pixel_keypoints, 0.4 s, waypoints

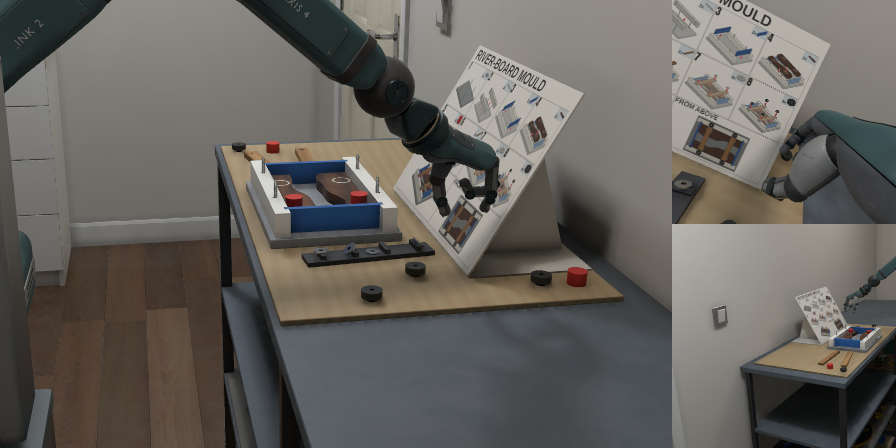R 180 -26 1319, 4 79 61, 99 -9 5, 25, tips 15 19 125, 15 74 126, 6 43 74. Base. Camera 1405, 2 -94 -34

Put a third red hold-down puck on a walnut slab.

R670395451651494467684496459t500500500i500500500m500500500 B500500500
